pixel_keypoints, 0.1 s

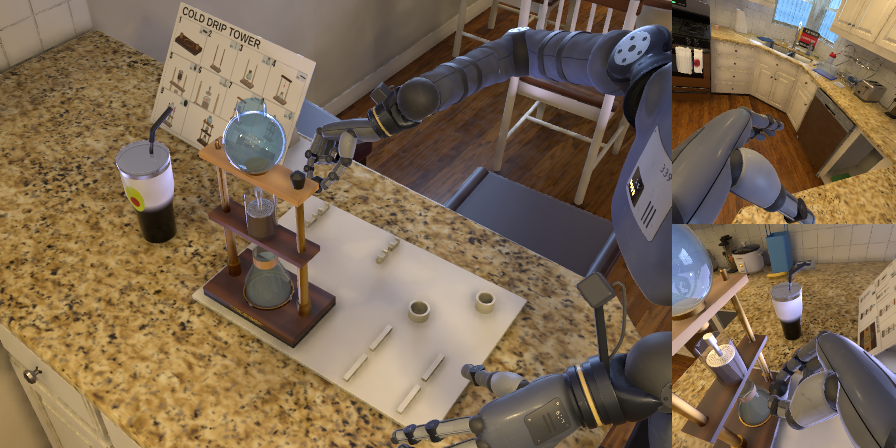R -32 -81 1337, -42 90 8, -80 -41 44, 10, tips 15 29 124, 16 62 126, 7 45 63, -10 42 56, -22 42 51. L 106 187 779, -63 8 78, 66 -48 58, 96, tips 15 12 123, 21 -106 124, 4 -106 125, -13 -107 122, -28 -104 102. Base. Camera 1110, 0 -73 -69

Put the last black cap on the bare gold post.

R489302482466401483457395480t502516495i502483494m500500500r500500500l500500500 L698791500 B500500500
